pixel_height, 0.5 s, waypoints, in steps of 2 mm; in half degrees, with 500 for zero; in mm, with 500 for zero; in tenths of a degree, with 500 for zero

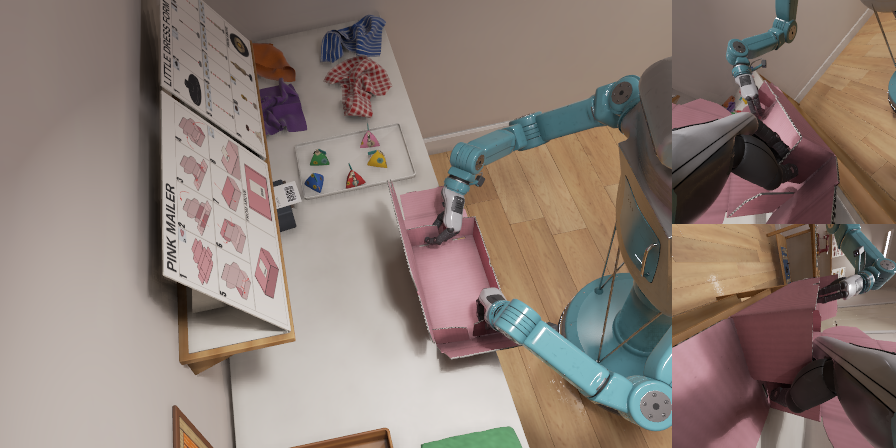R 74 1401 954, -63 77 -10, 10 -5 -99, 0, tips 14 37 124, 21 50 125, 4 51 125. L 177 1368 694, -15 99 -1, 17 1 -99, 0, tips 16 -37 123, 21 -50 124, 5 -51 125. Base. Camera 2213, -10 80 59, 99 12 0

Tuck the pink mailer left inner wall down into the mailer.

R432238402498500513500t502512496i499494498m501495497 L486320422500500500500t501489496i499505498m500505497 B500500500
